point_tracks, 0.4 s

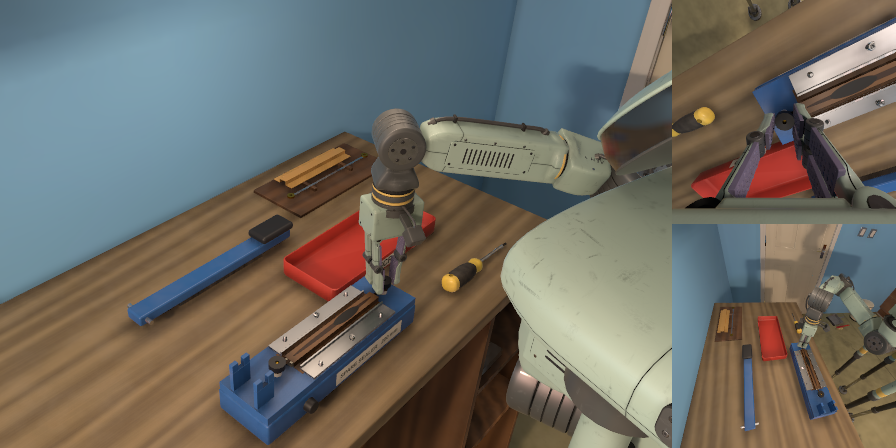R 79 82 1104, -4 82 57, -92 20 -34, 23. Base. Camera 793, 4 -82 -57
0: (390.1, 212.3, 1.035)
1: (395.7, 270.9, 1.112)
2: (372.1, 276.9, 1.097)
base: (0.000, 0.000, 0.000)

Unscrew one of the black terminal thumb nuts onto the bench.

0: (390.2, 212.9, 1.034)
1: (386.0, 266.8, 1.119)
2: (381.6, 282.0, 1.087)
